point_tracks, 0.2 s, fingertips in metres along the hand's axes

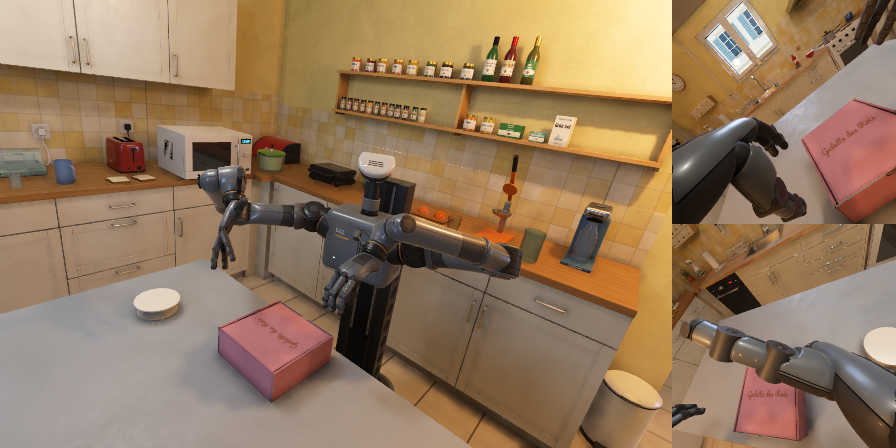R -233 55 951, 71 69 -14, -67 60 -43, 96, tips 122 6 51, 29 108 123, 6 153 101, -20 128 113. L 11 193 873, -28 95 14, 59 5 80, 69, tips 17 -4 124, 27 -90 125, 6 -90 124, -16 -90 121. Base. Camera 677, 13 -93 -34
0: (219.3, 212.9, 0.968)
1: (264.9, 230.3, 0.976)
2: (231.5, 257.2, 0.926)
3 thumb: (0.122, 0.006, 0.051)
4 index: (0.029, 0.108, 0.123)
5 middle: (0.006, 0.153, 0.101)
6 ring: (-0.020, 0.128, 0.113)
10: (353.3, 255.4, 0.856)
11: (349.6, 298.6, 0.909)
12: (328.7, 303.1, 0.837)
13 thumb: (0.017, -0.004, 0.124)
14 index: (0.027, -0.090, 0.125)
15 middle: (0.006, -0.090, 0.124)
16 ring: (-0.016, -0.090, 0.121)
base: (0.000, 0.000, 0.000)

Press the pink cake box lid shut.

0: (219.5, 212.0, 0.970)
1: (265.2, 229.2, 0.979)
2: (232.0, 256.1, 0.929)
3 thumb: (0.122, 0.005, 0.051)
4 index: (0.029, 0.107, 0.123)
6 ring: (-0.020, 0.129, 0.113)
10: (354.9, 255.4, 0.850)
11: (351.1, 298.9, 0.903)
12: (330.2, 303.5, 0.831)
13 thumb: (0.017, -0.005, 0.124)
14 index: (0.028, -0.089, 0.125)
15 middle: (0.006, -0.089, 0.124)
16 ring: (-0.017, -0.090, 0.121)
